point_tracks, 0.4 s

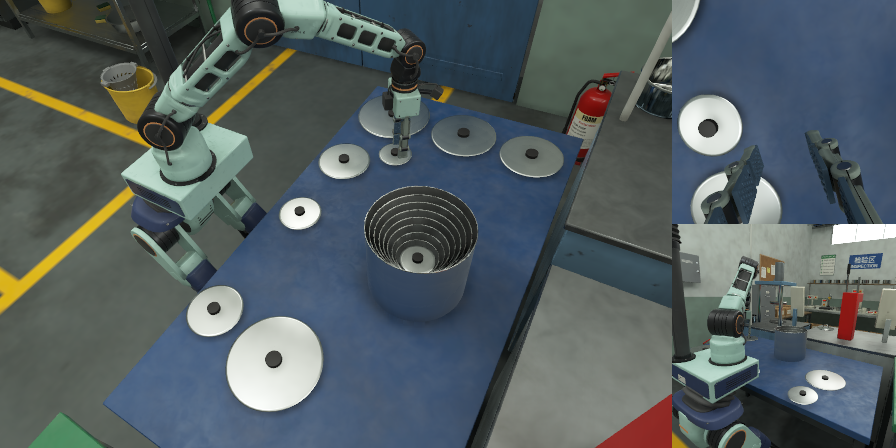R 176 -219 1232, 5 64 77, 15 75 -64, 47. Base. Camera 971, -9 -63 -77
0: (401.8, 106.4, 1.140)
1: (396.3, 135.5, 1.253)
2: (402.2, 151.0, 1.210)
base: (0.000, 0.000, 0.000)

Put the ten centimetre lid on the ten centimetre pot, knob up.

0: (395.8, 103.8, 1.234)
1: (390.9, 131.3, 1.347)
2: (399.3, 144.9, 1.305)
